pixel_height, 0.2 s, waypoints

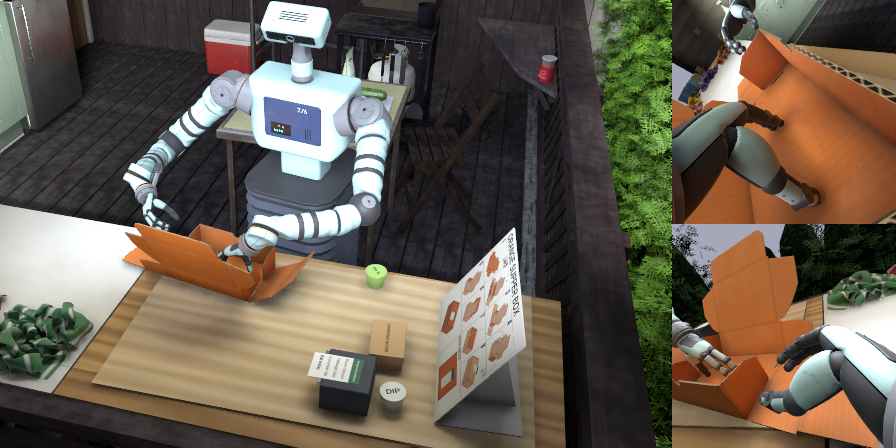R -428 1178 1717, 86 38 -34, -36 -1 -93, 36, tips 12 15 104, 17 64 105, 4 64 105. L -230 1241 1573, -1 100 -1, 93 1 -37, 81, tips 13 6 103, 18 -89 104, 5 -95 104. Base. Camera 1263, 2 56 83, 100 -4 0

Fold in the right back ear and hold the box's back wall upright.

R169221086500500500503t500499500i500500500m500501501 L235274012500500498500t502500501i500501500m499504501 B500500500
